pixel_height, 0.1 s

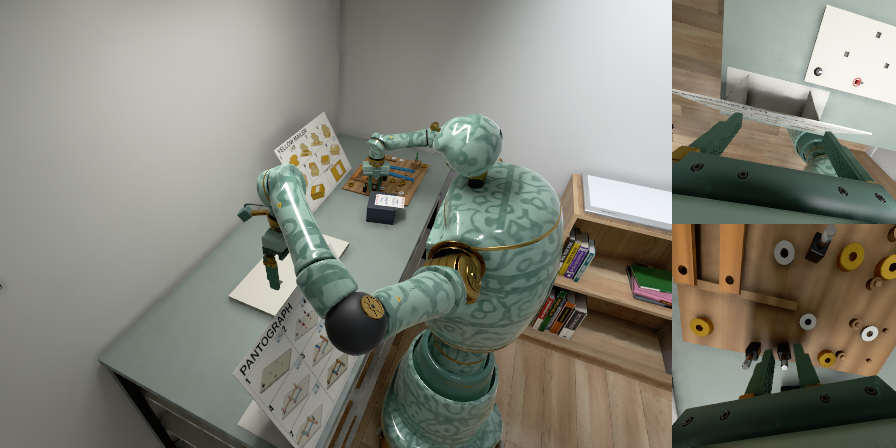R 175 899 1371, 0 100 0, 100 0 1, 28. L -99 592 586, 0 100 0, 42 0 91, 110. Base. Camera 937, 0 63 78, 100 -1 0

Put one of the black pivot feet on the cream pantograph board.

R373187038501500500472 L288265345 B500500500
